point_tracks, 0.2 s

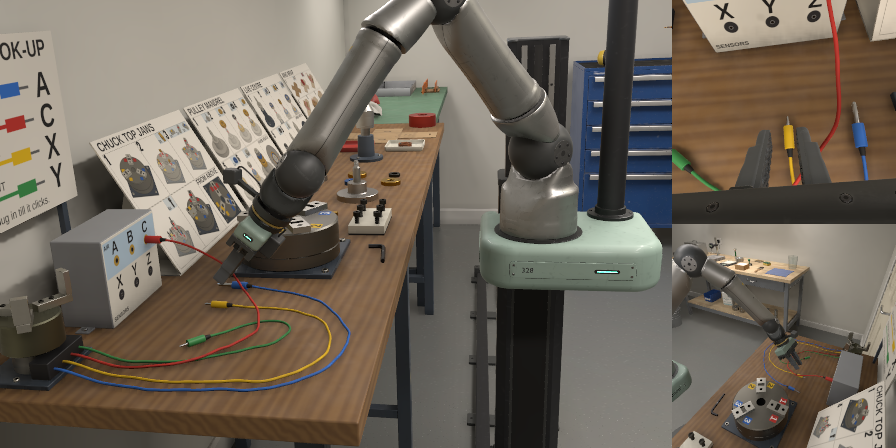R -185 81 1194, -58 72 38, 23 -30 93, 22. Camera 484, -5 -95 -29
0: (263.4, 219.7, 1.148)
1: (219.8, 276.0, 1.174)
2: (229.3, 266.9, 1.213)

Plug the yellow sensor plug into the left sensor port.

0: (256.2, 234.7, 1.158)
1: (213.0, 289.7, 1.185)
2: (222.8, 280.1, 1.224)
